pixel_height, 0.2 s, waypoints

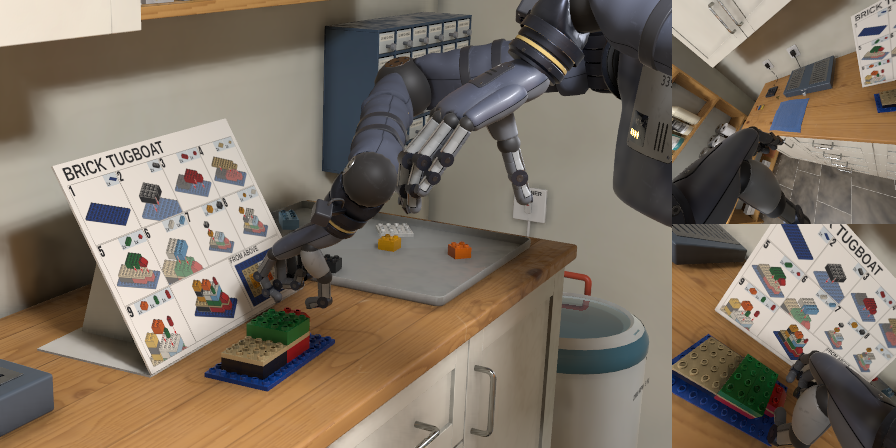R -47 534 1483, 0 100 0, -89 0 46, 23, tips 16 21 106, 17 74 107, 6 43 71, -10 41 61, -22 40 55. L 132 261 1056, 0 100 0, 98 0 20, 96, tips 15 12 123, 21 -106 124, 4 -106 125, -13 -107 122, -28 -104 102. Camera 589, 1 27 96, 100 -2 0

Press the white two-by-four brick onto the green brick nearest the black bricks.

R294294069500499500509t499493502i499506502m500500503r500500504l500499505 L466194329
